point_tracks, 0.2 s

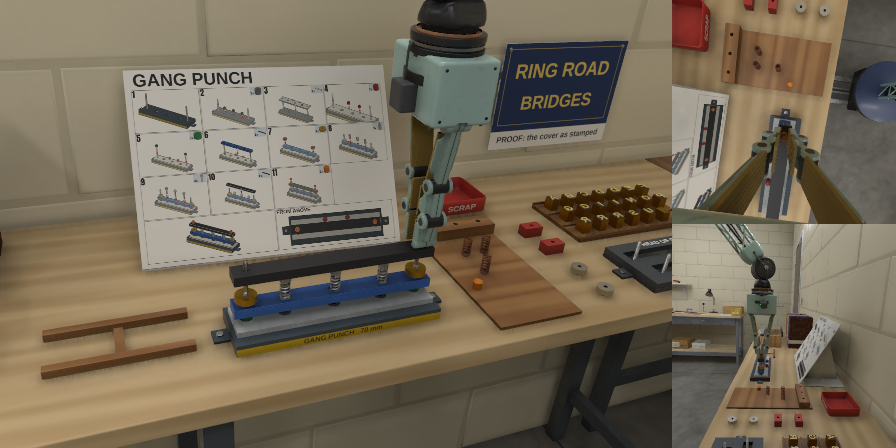R 116 4 856, -6 88 48, 35 47 -81, 13. Camera 533, 6 -88 -48
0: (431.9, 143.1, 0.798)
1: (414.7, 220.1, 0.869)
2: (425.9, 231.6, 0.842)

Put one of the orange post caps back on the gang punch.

0: (432.0, 142.4, 0.798)
1: (411.6, 216.3, 0.876)
2: (429.4, 234.4, 0.834)
